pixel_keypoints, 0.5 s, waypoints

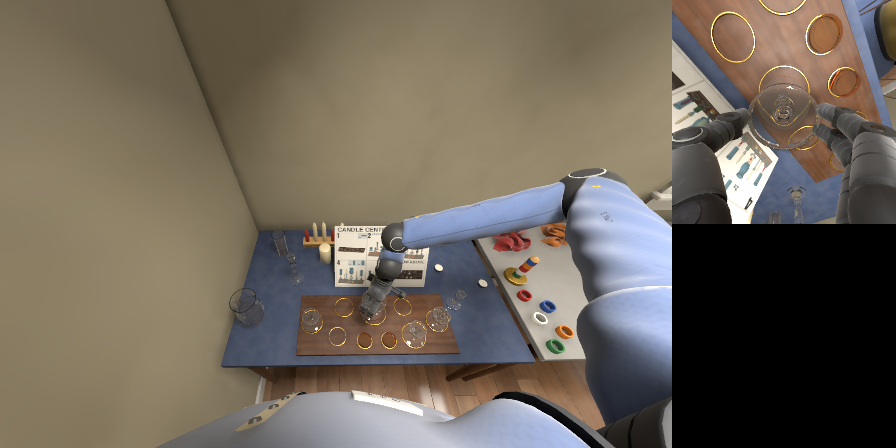R 153 300 884, -4 66 75, -59 59 -55, 86, tips 0 -56 176, 15 52 178, -15 53 178. Base. Camera 985, 0 -68 -74

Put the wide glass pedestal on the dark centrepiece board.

R545593500545601496534628505t500528496i500478497m500477497 B500500500
